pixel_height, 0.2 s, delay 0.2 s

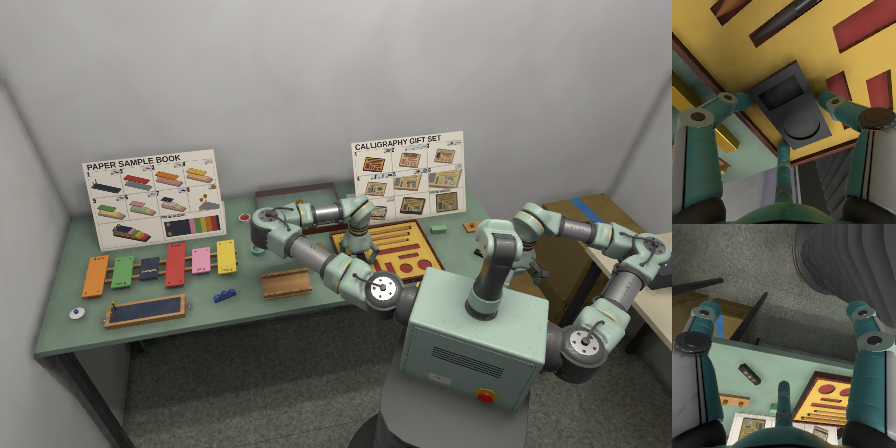R 525 1050 916, 0 100 0, -100 0 5, 142, tips 0 -82 147, 71 41 147, -71 41 147. L 80 1127 1047, 0 100 0, 97 0 24, 83, tips 0 51 146, 42 -24 146, -42 -25 146. Base. Camera 1159, 1 67 74, 100 -1 0

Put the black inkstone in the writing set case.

R508279109 L355259050500500500491t500498500i494504500m507504500 B500500500
